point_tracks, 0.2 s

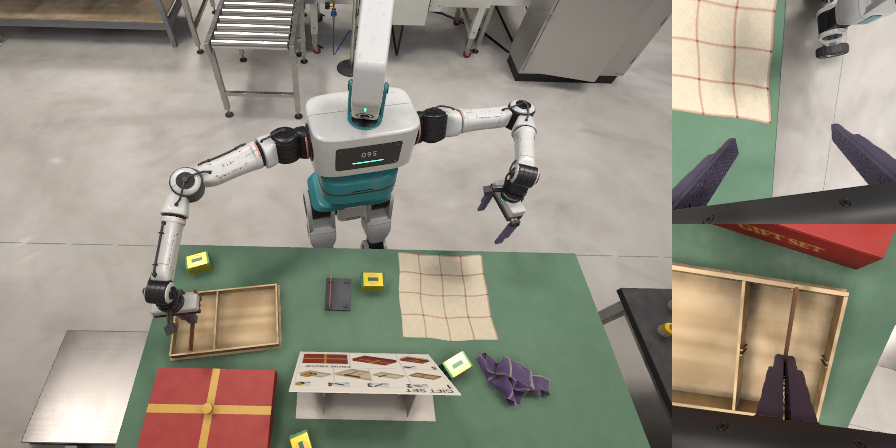R -467 308 1160, -2 50 86, -99 9 -8, 3. L 540 -1 1250, -2 54 84, -21 -83 52, 128. Base. Camera 2017, 2 -53 -84
0: (178.1, 306.8, 1.056)
1: (195.0, 317.4, 1.161)
2: (187.7, 318.2, 1.159)
10: (503.5, 202.8, 1.148)
11: (480.3, 205.9, 1.288)
12: (498.7, 240.8, 1.211)
base: (0.000, 0.000, 0.000)

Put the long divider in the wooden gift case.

0: (178.7, 307.3, 1.060)
1: (195.1, 317.9, 1.165)
2: (188.7, 318.6, 1.163)
